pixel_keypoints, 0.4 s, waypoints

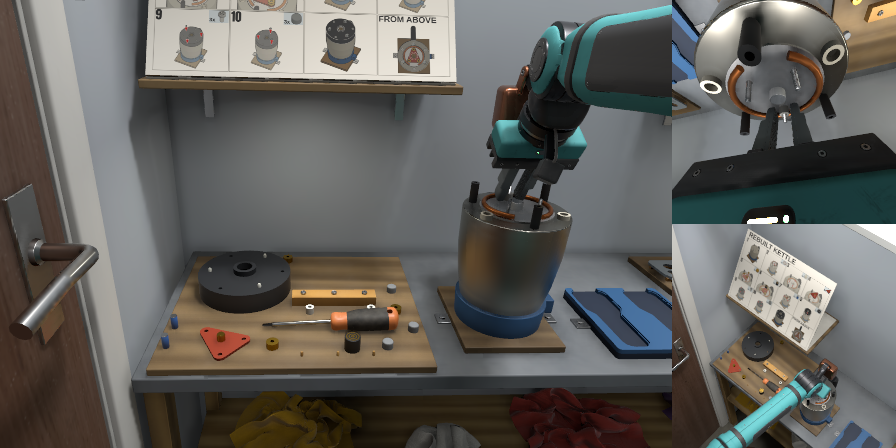R 262 -49 723, -4 59 81, -100 -1 -4, 19. Base. Camera 451, 3 -91 -41

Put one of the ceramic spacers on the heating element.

R707337484688429487663429487
